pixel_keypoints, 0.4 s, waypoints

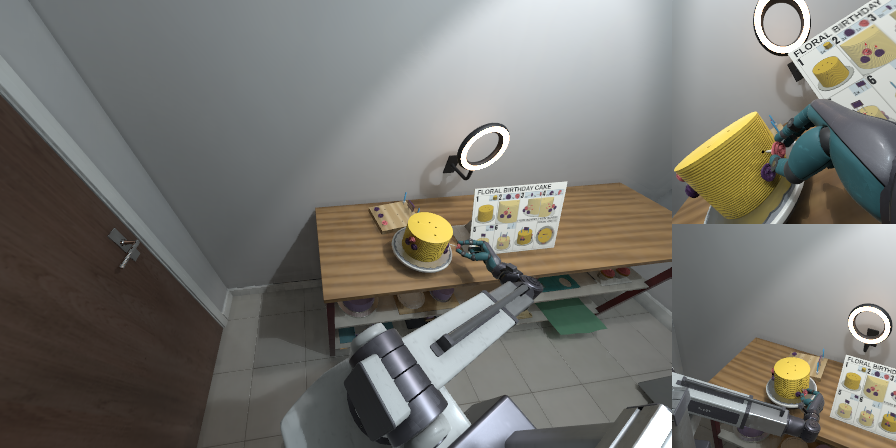R 486 90 873, -85 -14 51, 42 -76 50, 20, tips 16 29 122, 24 62 123, 6 64 122, -8 29 65, -17 31 57. Base. Camera 1655, 0 -71 -71

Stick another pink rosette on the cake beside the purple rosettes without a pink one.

R659541502621536506622529497t501511497i499495499m500494498r500500500l500500501 B500500500
